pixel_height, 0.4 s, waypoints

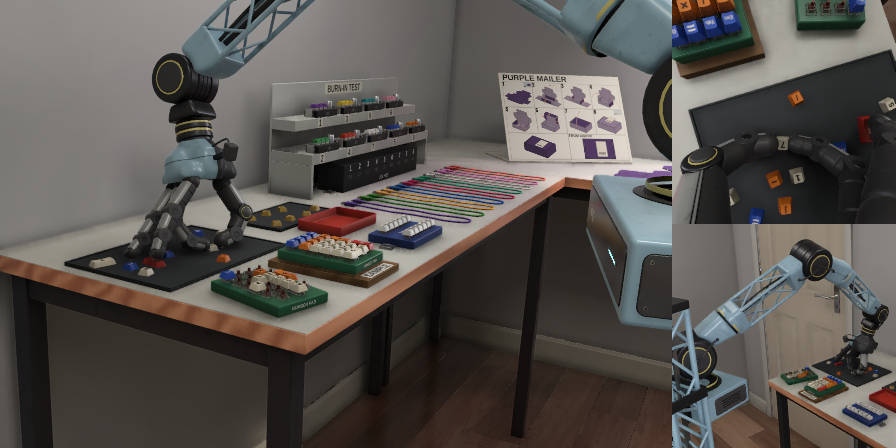R -186 334 1165, 21 93 -30, -76 -4 -65, 11, tips 0 -19 158, 30 112 166, 0 15 160, -30 124 158. Camera 340, 1 24 97, 100 -4 0

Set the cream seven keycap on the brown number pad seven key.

R212242014501500496489t500501499i500500500m500497499r500493506
